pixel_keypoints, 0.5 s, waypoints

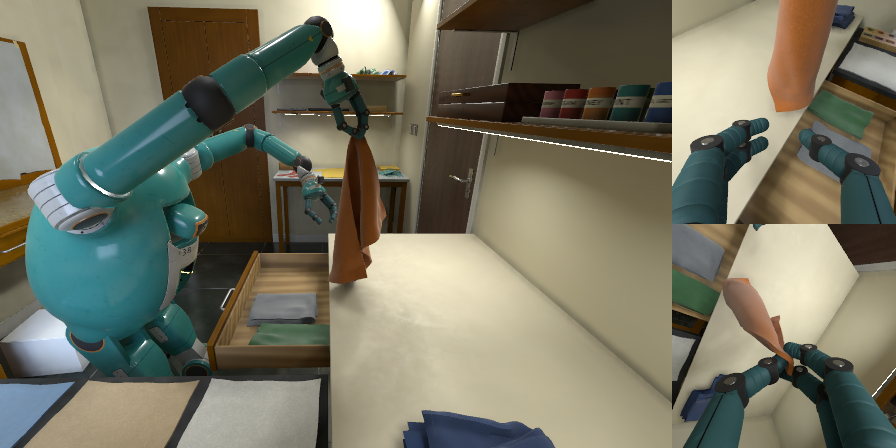R 58 -229 771, 42 81 41, 73 -57 37, 0, tips 0 -3 144, 12 7 147, -12 -3 143. L -38 -18 1064, 38 86 -34, -85 17 -50, 32, tips 0 25 145, 12 -24 146, -12 -25 146. Base. Camera 1347, 1 -93 -36

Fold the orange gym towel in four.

R500288489515364486520359491t500526482i500474486m500487492 L476449500483493502494489498t500501500i500500500m500500500
